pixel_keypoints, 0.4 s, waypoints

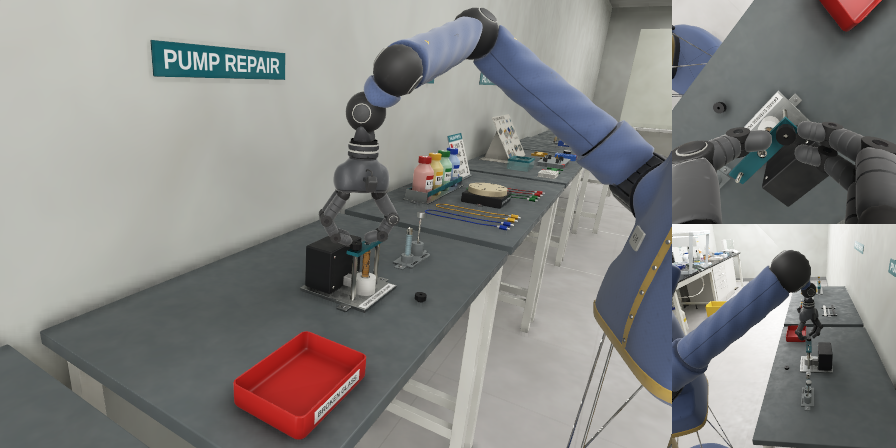R 44 37 945, -5 95 31, -99 0 -13, 28, tips 0 -26 158, 15 25 160, -15 24 160. Camera 1289, 4 -95 -31

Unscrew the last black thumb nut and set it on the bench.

R524451505529535504510535505t500500500i500501500m500500500
